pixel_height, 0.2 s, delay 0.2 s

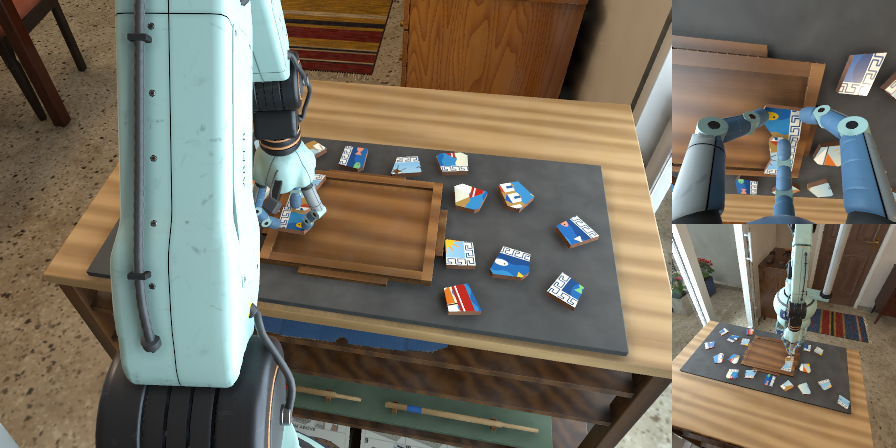R -103 660 610, 0 100 0, -80 0 59, 41, tips 0 -28 146, 26 14 146, -24 14 146. Base. Camera 718, -4 75 66, 100 5 0

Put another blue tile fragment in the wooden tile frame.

R291215053500504500485t500505498i493497498m506496498 B500500500
